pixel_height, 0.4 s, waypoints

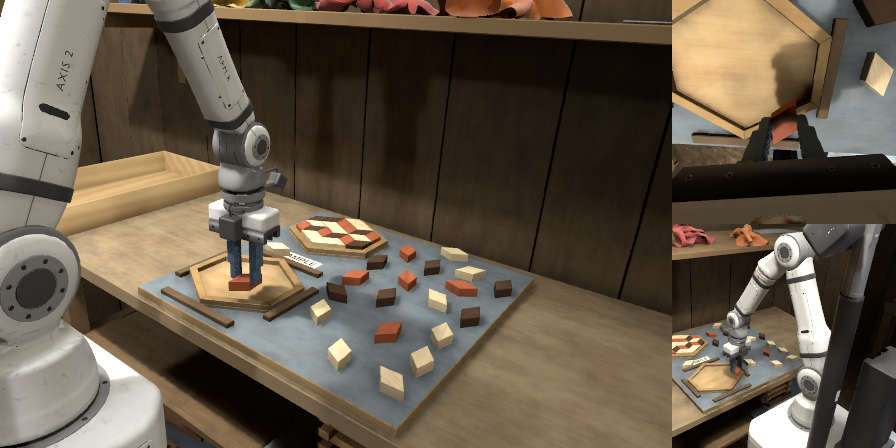R -136 412 787, 0 100 0, 88 0 -47, 29. Base. Camera 495, 2 37 93, 100 -4 0

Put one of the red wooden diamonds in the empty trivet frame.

R222256083501446500471 B500500500
